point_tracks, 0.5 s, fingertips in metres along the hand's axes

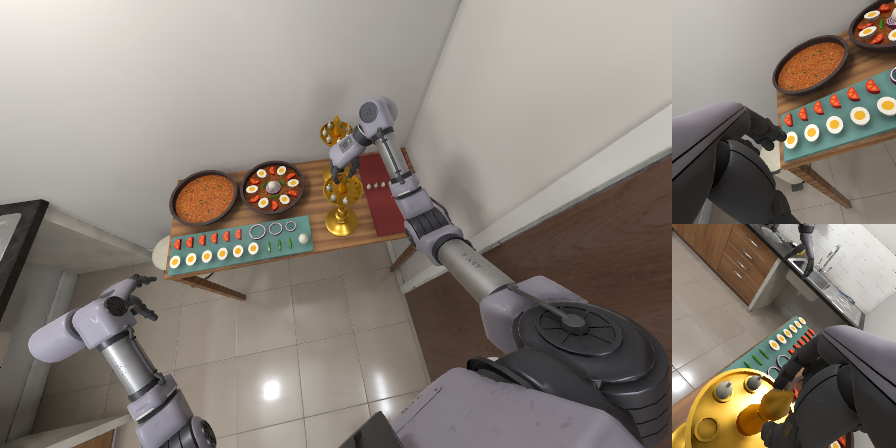R 24 -153 731, -2 44 90, -91 36 -20, 19, tips 15 23 124, 22 69 126, 5 43 74, -11 40 66, -27 38 59. L -538 216 651, 7 46 89, 47 77 -43, 96, tips 15 12 123, 26 -105 124, 5 -106 125, -16 -106 122, -40 -102 103. Base. Camera 1744, 0 -43 -90
0: (344.5, 149.3, 0.623)
1: (347.7, 174.3, 0.735)
2: (336.9, 178.1, 0.727)
3 thumb: (0.015, 0.023, 0.124)
4 index: (0.022, 0.069, 0.126)
5 middle: (0.005, 0.043, 0.074)
6 ring: (-0.011, 0.040, 0.066)
7 little: (-0.027, 0.038, 0.059)
10: (110.9, 288.9, 0.545)
11: (152.4, 316.0, 0.626)
12: (148.0, 279.6, 0.677)
13 thumb: (0.015, 0.012, 0.123)
14 index: (0.026, -0.105, 0.124)
15 middle: (0.005, -0.106, 0.125)
16 ring: (-0.016, -0.106, 0.122)
17 little: (-0.040, -0.102, 0.103)
base: (0.000, 0.000, 0.000)

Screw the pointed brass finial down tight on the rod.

0: (344.6, 149.3, 0.623)
1: (345.1, 175.2, 0.733)
2: (339.5, 177.2, 0.729)
3 thumb: (0.016, 0.033, 0.123)
4 index: (0.022, 0.057, 0.123)
5 middle: (0.005, 0.043, 0.073)
6 ring: (-0.012, 0.040, 0.065)
7 little: (-0.027, 0.038, 0.058)
10: (110.8, 288.9, 0.545)
11: (152.4, 316.0, 0.626)
12: (148.0, 279.6, 0.676)
